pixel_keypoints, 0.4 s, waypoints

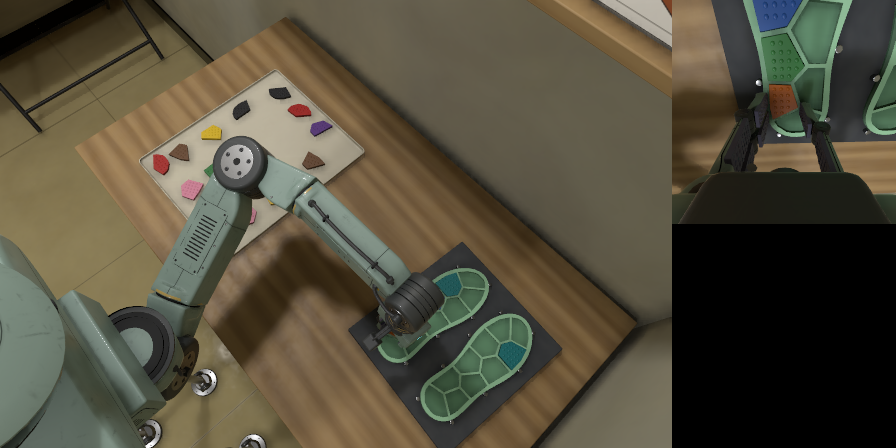R 121 218 914, 0 40 92, 57 75 -33, 41. Base. Camera 962, 0 -40 -91

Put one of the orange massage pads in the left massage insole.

R565632485547631488567671485 B500500500
